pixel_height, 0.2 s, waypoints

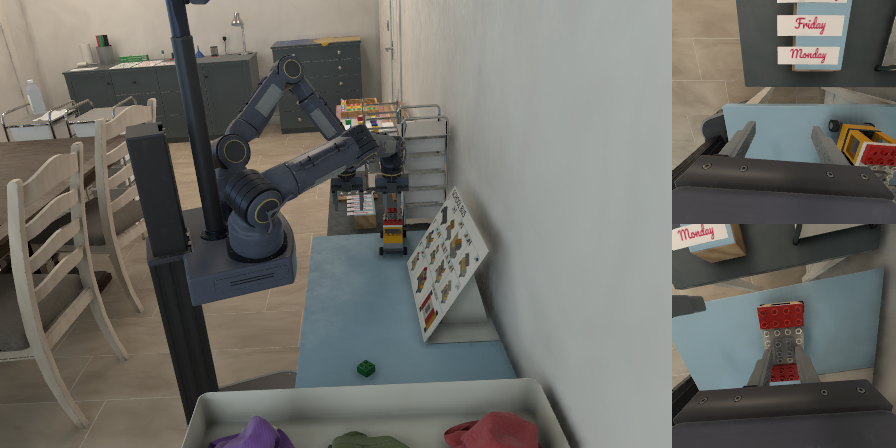R 141 749 1697, 0 100 0, 99 0 -10, 32. L -7 772 1790, 0 100 0, 100 0 -10, 80. Base. Camera 883, -3 42 91, 100 7 0

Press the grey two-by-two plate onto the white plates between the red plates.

R388201169500500500540 L348206112
